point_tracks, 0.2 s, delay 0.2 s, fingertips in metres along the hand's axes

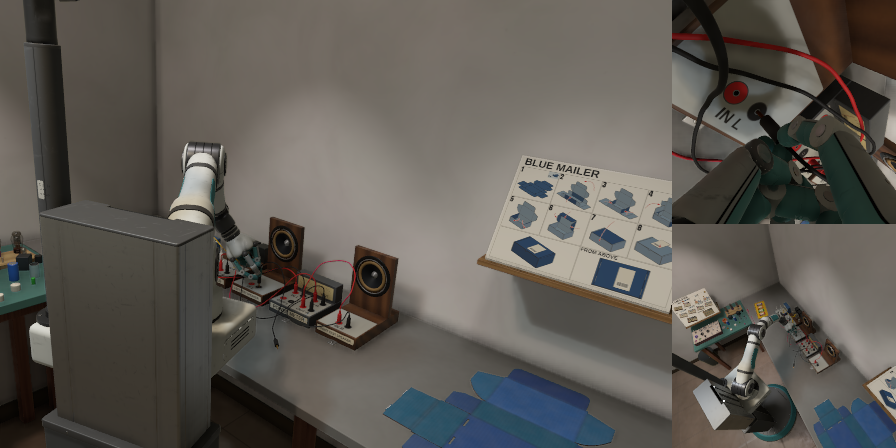R -261 164 1711, 52 81 27, 70 -22 -67, 22, tips 0 24 109, 7 -5 143, -16 -18 81, -7 6 144, -16 -5 147. Base. Camera 787, 9 -95 -30
0: (237.3, 243.0, 1.679)
1: (253.8, 272.6, 1.725)
2: (261.3, 270.6, 1.697)
3 thumb: (0.000, 0.024, 0.109)
4 index: (0.007, -0.005, 0.143)
5 middle: (-0.016, -0.018, 0.081)
6 ring: (-0.007, 0.006, 0.144)
7 little: (-0.016, -0.005, 0.147)
base: (0.000, 0.000, 0.000)

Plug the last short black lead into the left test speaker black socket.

0: (237.0, 243.9, 1.679)
1: (253.7, 273.4, 1.725)
2: (260.8, 271.5, 1.698)
3 thumb: (0.000, 0.028, 0.100)
4 index: (-0.004, 0.001, 0.135)
5 middle: (-0.012, -0.017, 0.093)
6 ring: (0.003, -0.002, 0.136)
7 little: (-0.015, -0.005, 0.147)
